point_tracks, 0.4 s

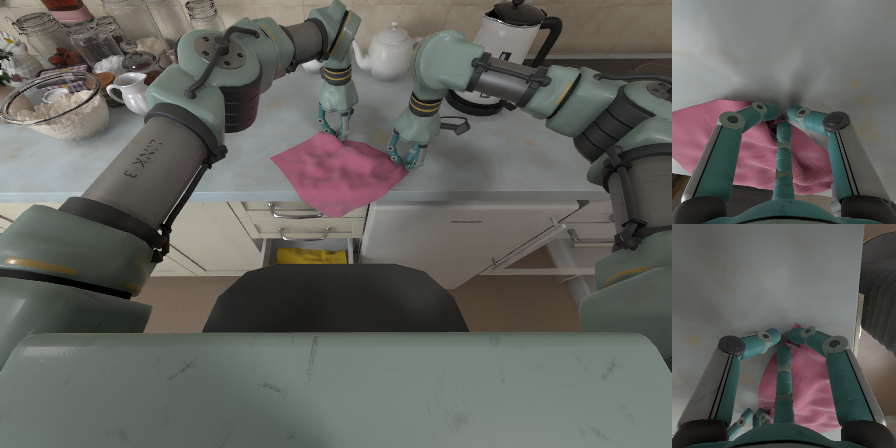R 177 -159 621, 3 48 88, -69 64 -33, 12, tips 0 -13 147, 13 7 146, -13 7 146. L 7 -249 673, 2 47 88, 62 -69 36, 12, tips 0 14 147, 13 -7 146, -13 -7 146. Base. Head 0 60. Camera 1385, 0 -50 -87
0: (418.4, 119.2, 0.516)
1: (409.3, 156.0, 0.626)
2: (401.6, 163.2, 0.616)
3: (0.000, -0.013, 0.147)
4: (0.013, 0.007, 0.146)
5: (-0.013, 0.007, 0.146)
10: (337.1, 89.7, 0.568)
11: (341.4, 128.2, 0.679)
12: (334.0, 134.9, 0.668)
13: (0.000, 0.014, 0.147)
14: (0.013, -0.007, 0.146)
15: (-0.013, -0.007, 0.146)
base: (0.000, 0.000, 0.000)
head: (-0.002, 1.046)

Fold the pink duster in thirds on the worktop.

0: (418.2, 120.1, 0.518)
1: (407.8, 158.0, 0.626)
2: (403.1, 162.4, 0.620)
3: (0.000, -0.005, 0.147)
4: (0.007, 0.005, 0.146)
5: (-0.006, 0.004, 0.146)
10: (337.1, 90.8, 0.570)
11: (340.0, 130.2, 0.679)
12: (335.5, 134.3, 0.672)
13: (0.000, 0.005, 0.147)
14: (0.006, -0.004, 0.146)
15: (-0.007, -0.004, 0.146)
